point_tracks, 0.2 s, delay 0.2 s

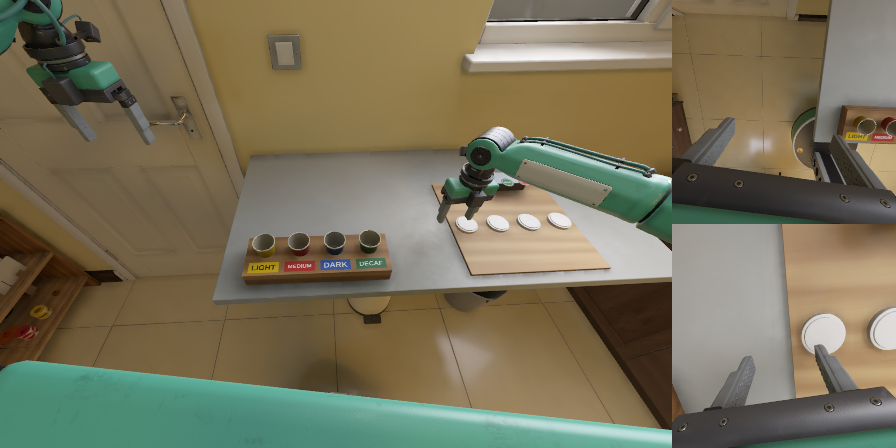R 318 -21 697, 0 65 76, 99 -11 9, 70. L -417 -170 498, 0 65 76, 100 7 -6, 110. Base. Camera 579, 0 -65 -76
0: (472.1, 180.7, 0.605)
1: (438.0, 217.1, 0.693)
2: (469.8, 213.6, 0.701)
10: (67.4, 64.2, 0.406)
11: (148.9, 135.8, 0.494)
12: (84.5, 132.5, 0.501)
base: (0.000, 0.000, 0.000)

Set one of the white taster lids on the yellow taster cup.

0: (488.0, 184.0, 0.630)
1: (453.0, 218.7, 0.717)
2: (484.1, 215.2, 0.726)
10: (67.6, 64.1, 0.406)
11: (149.1, 135.8, 0.494)
12: (84.6, 132.5, 0.501)
